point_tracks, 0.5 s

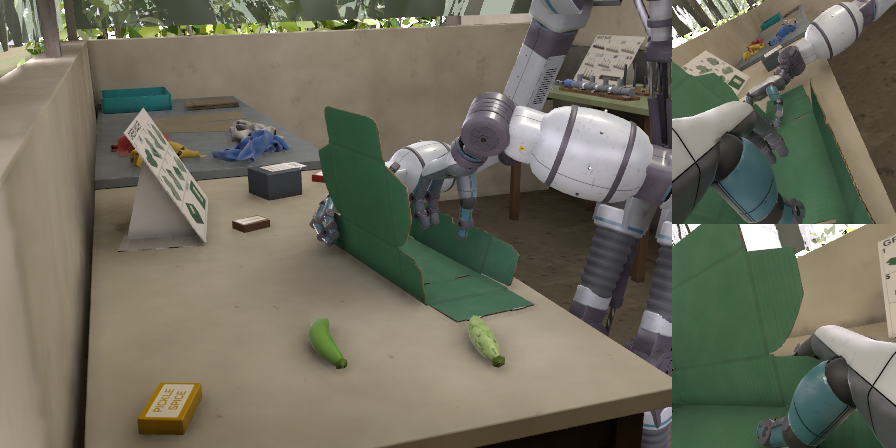R 28 30 1611, 15 75 -65, -87 -22 -45, 60, tips 32 18 153, 30 99 155, 6 99 155. L 209 0 1417, 2 93 37, 57 30 -76, 61, tips 23 -18 153, 30 -100 154, 6 -99 154. Base. Camera 1285, -3 -96 -28
0: (339.5, 196.6, 1.689)
1: (363.7, 240.5, 1.630)
2: (331.9, 232.8, 1.593)
3: (0.032, 0.018, 0.153)
4: (0.030, 0.099, 0.155)
5: (0.006, 0.099, 0.155)
10: (447.2, 162.9, 1.372)
11: (459.7, 229.5, 1.386)
12: (430.4, 216.8, 1.448)
13: (0.023, -0.018, 0.153)
14: (0.030, -0.100, 0.154)
15: (0.006, -0.099, 0.154)
base: (0.000, 0.000, 0.000)

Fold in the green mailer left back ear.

0: (342.7, 206.4, 1.688)
1: (363.7, 251.5, 1.628)
2: (335.1, 243.5, 1.594)
3: (0.022, 0.024, 0.153)
4: (0.030, 0.093, 0.155)
5: (0.006, 0.095, 0.154)
10: (452.5, 178.8, 1.245)
11: (478.8, 234.6, 1.308)
12: (435.8, 224.4, 1.345)
13: (0.022, -0.017, 0.153)
14: (0.030, -0.099, 0.154)
15: (0.006, -0.100, 0.154)
